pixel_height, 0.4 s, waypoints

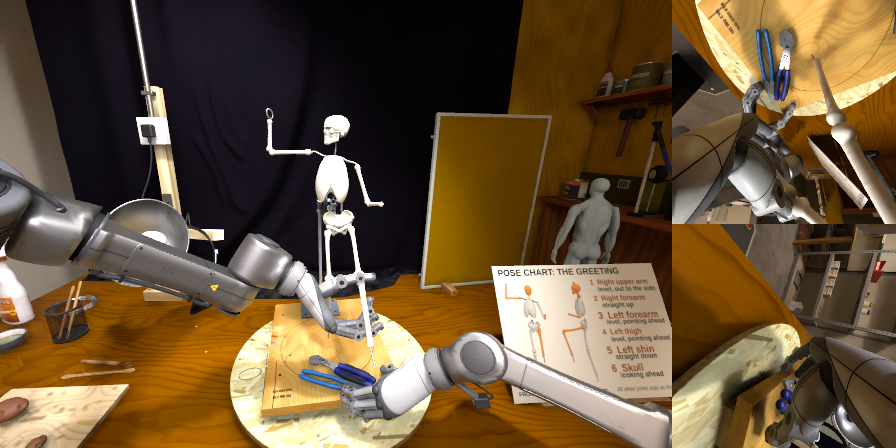R 73 471 450, -44 53 72, -77 20 -61, 83, tips 11 3 133, 25 99 135, -6 106 135, -16 97 132. L 69 287 475, 98 -4 20, -11 -93 34, 45, tips 11 -4 135, 25 -83 136, 5 -46 124, -4 -94 134. Base. Head 0 15. Camera 542, 0 26 96, 100 0 0

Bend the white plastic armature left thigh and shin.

R372392053502500491484t500500500i499491501m523483499r503503500 L373302255471501498486t504476500i500500499m500499500r491520500 B500500500
